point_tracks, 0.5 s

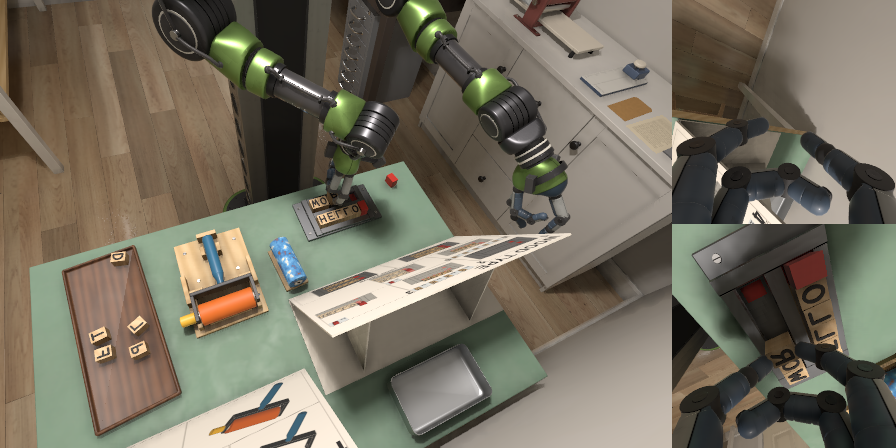R -11 -72 833, -30 64 71, 12 76 -64, 0, tips 0 -19 145, 12 18 147, -12 -22 98. L 392 7 727, 17 81 56, 66 33 -68, 8, tips 0 24 146, 12 -23 147, -12 21 97. Base. Camera 719, 12 -52 -85
0: (346.9, 150.6, 0.749)
1: (329.6, 188.4, 0.840)
2: (330.6, 194.6, 0.827)
3: (0.000, -0.019, 0.145)
4: (0.012, 0.018, 0.147)
5: (-0.012, -0.022, 0.098)
10: (538.8, 173.5, 0.660)
11: (537.6, 229.0, 0.717)
12: (523.4, 224.4, 0.736)
13: (0.000, 0.024, 0.146)
14: (0.012, -0.023, 0.147)
15: (-0.012, 0.021, 0.097)
base: (0.000, 0.000, 0.000)

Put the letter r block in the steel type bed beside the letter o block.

0: (344.8, 154.5, 0.754)
1: (328.3, 191.1, 0.847)
2: (329.0, 197.5, 0.834)
3: (0.000, -0.015, 0.144)
4: (0.012, 0.012, 0.145)
10: (538.6, 173.4, 0.660)
11: (537.5, 228.9, 0.717)
12: (523.2, 224.3, 0.736)
13: (0.000, 0.025, 0.146)
14: (0.012, -0.022, 0.147)
